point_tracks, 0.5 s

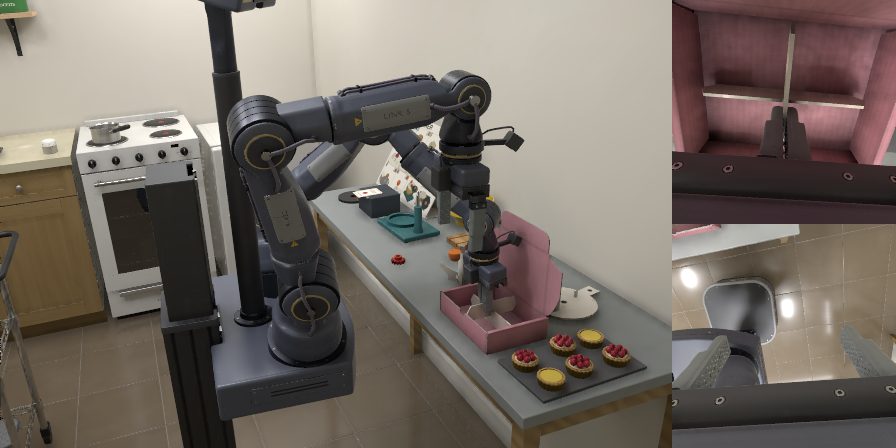R 205 9 1014, 5 92 38, 25 36 -90, 110. L 348 189 1416, 13 91 40, 34 34 -88, 2. Base. Camera 786, -5 -92 -38
0: (460.0, 159.1, 0.968)
1: (442.0, 215.0, 1.073)
2: (475.8, 243.8, 0.956)
10: (483.0, 259.0, 1.368)
11: (487.6, 306.6, 1.407)
12: (482.4, 302.4, 1.426)
base: (0.000, 0.000, 0.000)

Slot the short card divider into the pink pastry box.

0: (459.9, 159.1, 0.968)
1: (441.9, 215.0, 1.073)
2: (475.7, 243.8, 0.956)
10: (482.4, 267.9, 1.375)
11: (489.4, 317.2, 1.405)
12: (479.1, 308.3, 1.444)
